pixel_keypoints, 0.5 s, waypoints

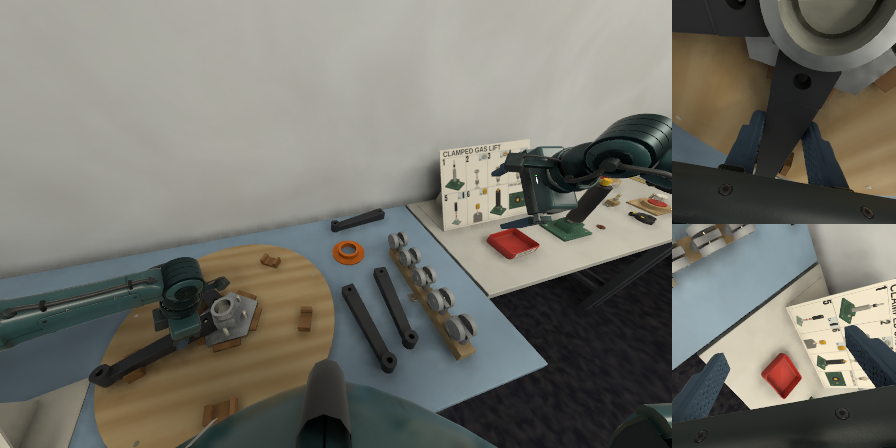R 366 -56 489, -2 20 98, -3 -98 20, 110. L -361 257 518, -39 76 52, 58 65 -50, 36. Base. Camera 579, 0 -77 -64

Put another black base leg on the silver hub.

L346620500348684494340645506 B500500500
